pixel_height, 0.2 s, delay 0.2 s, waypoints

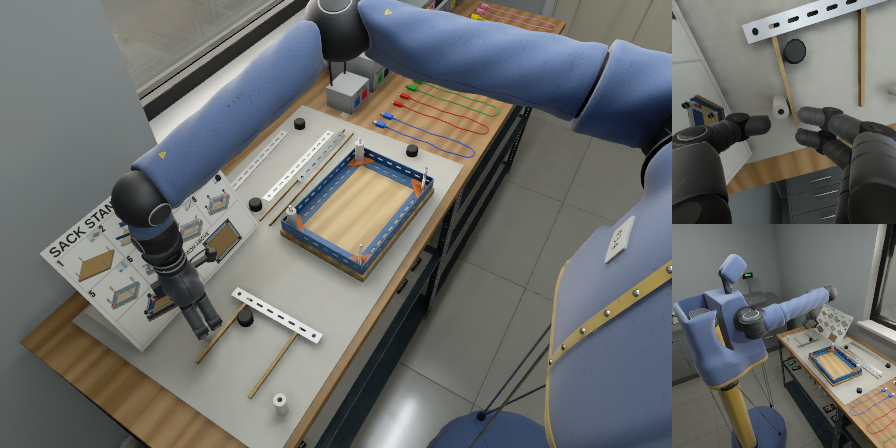R -306 889 487, 5 100 -6, 63 -8 -77, 30, tips 0 -27 158, 15 25 160, -15 25 160. Base. Camera 987, -2 77 64, 100 2 0

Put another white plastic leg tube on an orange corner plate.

R201323063500500500498t500503500i500498500m500498500 B500501500
